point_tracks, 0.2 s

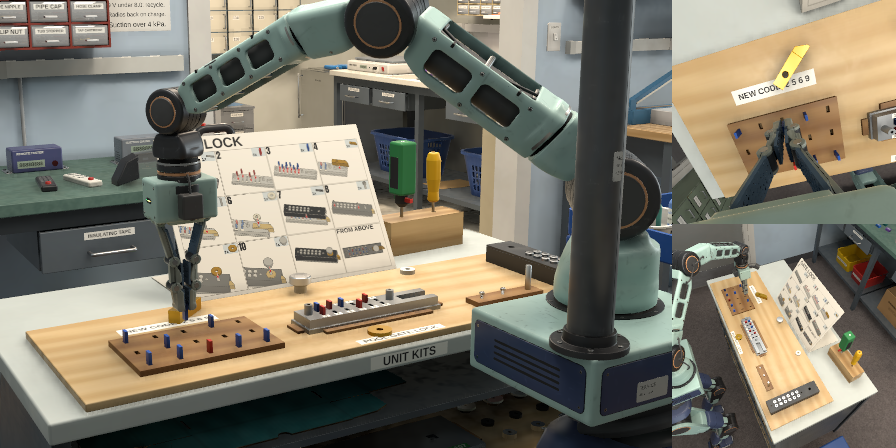R -228 109 1460, 0 97 23, 86 -12 49, 4. Base. Camera 1395, 0 -97 -23
0: (179.9, 217.6, 1.433)
1: (175.6, 296.9, 1.454)
2: (190.4, 294.5, 1.466)
base: (0.000, 0.000, 0.000)

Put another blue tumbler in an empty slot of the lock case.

0: (198.9, 203.0, 1.437)
1: (195.6, 282.1, 1.459)
2: (207.9, 280.1, 1.469)
